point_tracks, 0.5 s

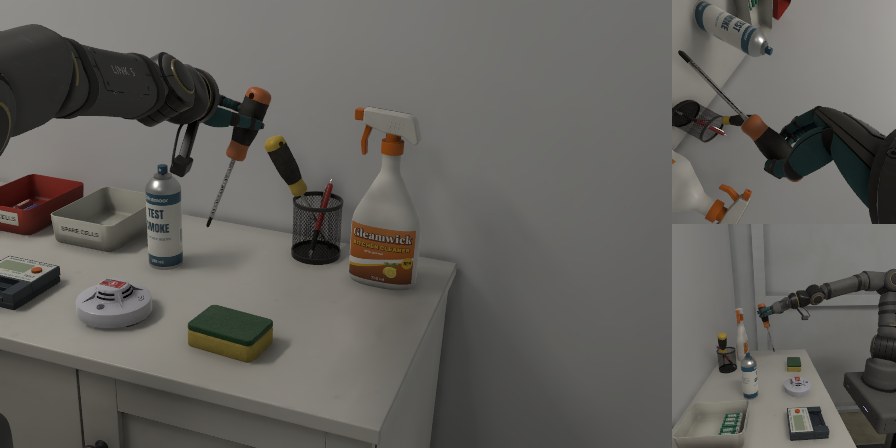R -119 -139 1010, 73 17 66, -57 -38 73, 28, tips 12 18 104, 17 59 105, 3 59 105. Camera 517, 5 -93 -37
0: (167.4, 93.1, 0.931)
1: (255.2, 123.9, 0.993)
2: (237.6, 113.8, 1.028)
3: (0.012, 0.018, 0.104)
4: (0.017, 0.059, 0.105)
5: (0.003, 0.059, 0.105)

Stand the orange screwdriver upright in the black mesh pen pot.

0: (214.9, 106.0, 0.995)
1: (302.0, 109.7, 1.040)
2: (292.5, 98.0, 1.062)
3: (0.013, 0.030, 0.102)
4: (0.017, 0.051, 0.103)
5: (0.004, 0.054, 0.103)
